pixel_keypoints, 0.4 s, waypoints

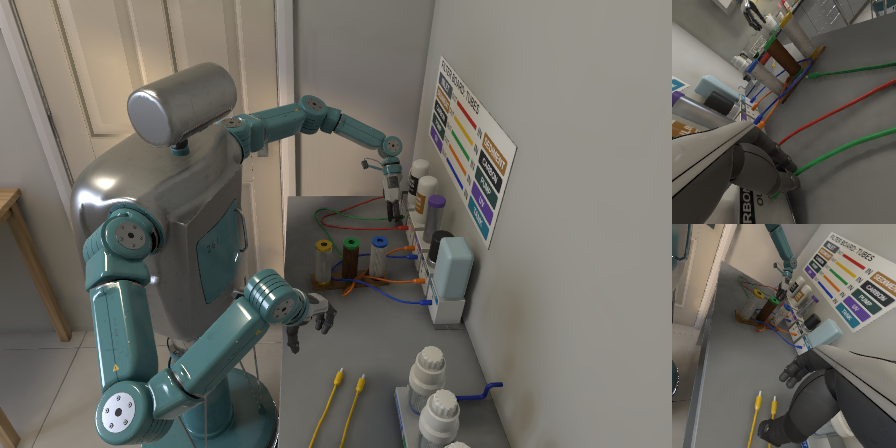R -55 226 960, -3 82 58, 65 -42 64, 58, tips 15 10 124, 21 83 125, 4 83 125. L 183 -26 1569, 9 81 58, -6 -58 81, 5, tips 16 -36 126, 22 -53 127, 4 -60 125. Base. Camera 928, 3 -81 -58

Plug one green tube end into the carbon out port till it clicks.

R472600500457684498486649502t500500500i500500500m500500500 L555439499556485497557488502t501480493i498513495m500506499 B500500500
